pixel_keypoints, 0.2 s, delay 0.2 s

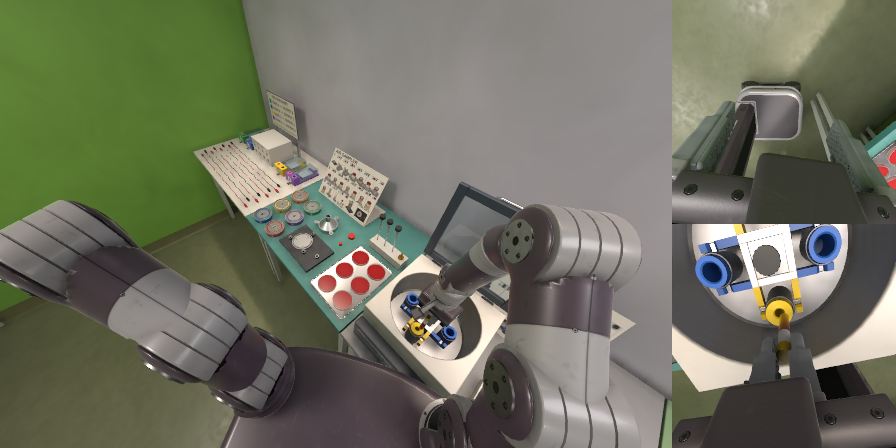R 275 280 667, 0 69 72, 61 57 -55, 15. L -425 301 619, -1 68 73, 43 -66 62, 94. Base. Camera 1725, 0 -68 -73

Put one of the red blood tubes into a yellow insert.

R602612511585632507593642515 L322636499363633499328692499 B500500500
